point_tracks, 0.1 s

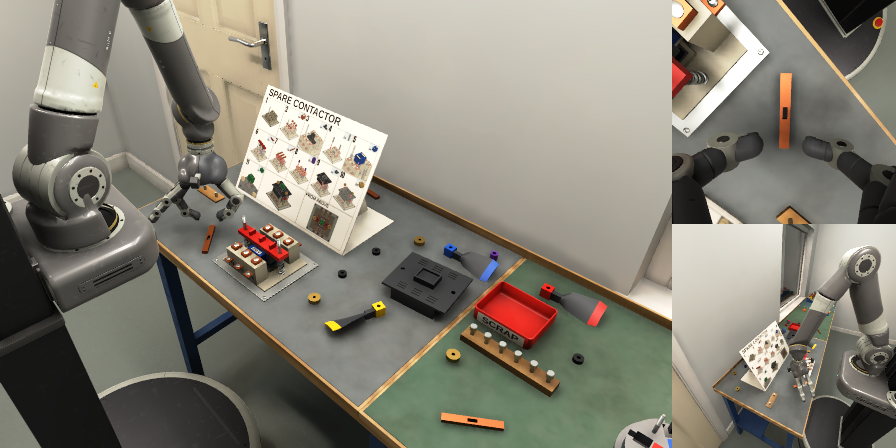R -313 -15 1317, -2 87 49, -100 -3 1, 39, tips 0 -33 158, 30 124 157, 0 29 160, -30 125 157. Base. Camera 831, -1 -80 -60
0: (202.3, 172.0, 1.258)
1: (219.2, 217.3, 1.316)
2: (195.4, 216.6, 1.317)
3: (0.000, -0.033, 0.158)
4: (0.030, 0.124, 0.157)
5: (0.000, 0.029, 0.160)
6: (-0.030, 0.125, 0.157)
base: (0.000, 0.000, 0.000)

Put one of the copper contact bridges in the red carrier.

0: (201.0, 178.0, 1.265)
1: (218.7, 222.6, 1.325)
2: (193.7, 222.1, 1.325)
3: (0.000, -0.039, 0.163)
4: (0.030, 0.125, 0.157)
5: (0.000, 0.028, 0.160)
6: (-0.030, 0.125, 0.156)
